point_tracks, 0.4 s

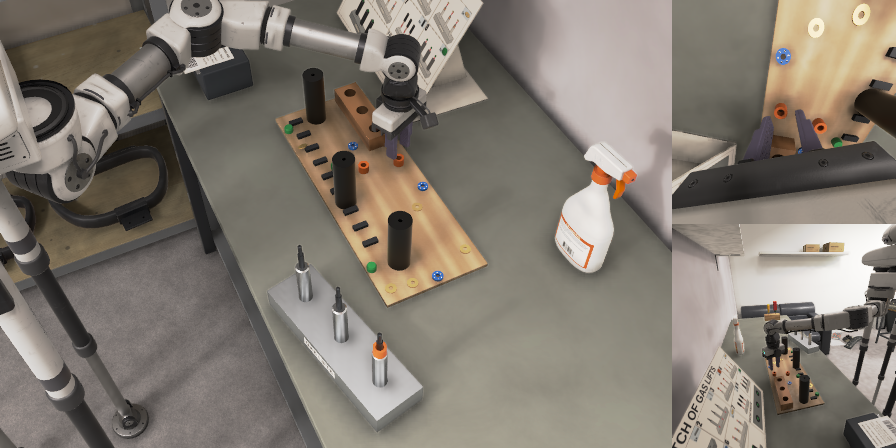R 124 -154 1587, 4 62 78, -65 61 -46, 32. Base. Camera 1209, -4 -63 -78
0: (398.8, 100.5, 1.493)
1: (405.3, 138.1, 1.599)
2: (389.3, 152.9, 1.575)
base: (0.000, 0.000, 0.000)

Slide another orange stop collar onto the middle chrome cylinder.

0: (398.8, 104.8, 1.510)
1: (405.4, 141.4, 1.616)
2: (389.5, 156.3, 1.592)
